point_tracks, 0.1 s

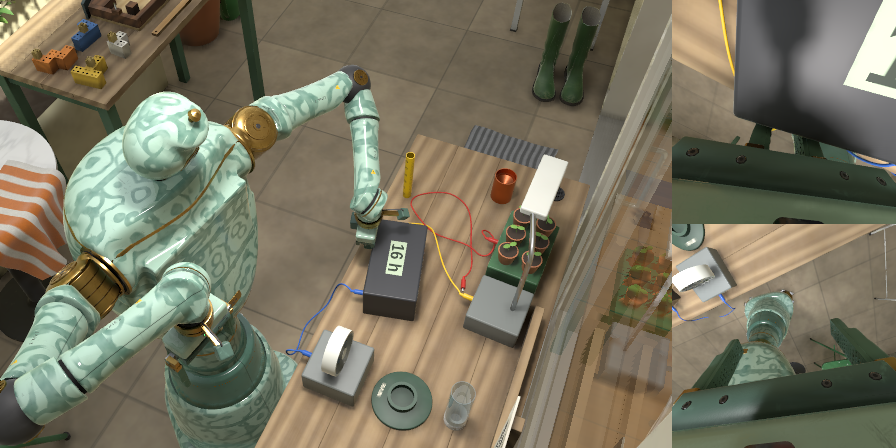R -229 230 1217, 2 60 80, -57 66 -49, 110. L 87 40 1793, 5 45 89, -19 88 -44, 24. Base. Camera 1511, -2 -60 -80
0: (193.4, 319.5, 1.122)
1: (229.6, 325.8, 1.249)
2: (181.2, 381.3, 1.186)
10: (367.9, 217.2, 1.686)
11: (366.8, 246.0, 1.783)
12: (369.6, 231.0, 1.803)
base: (0.000, 0.000, 0.000)

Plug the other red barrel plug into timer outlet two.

0: (193.3, 319.8, 1.122)
1: (229.5, 326.0, 1.249)
2: (181.1, 381.5, 1.186)
10: (366.9, 213.1, 1.670)
11: (365.8, 242.3, 1.767)
12: (368.9, 227.3, 1.787)
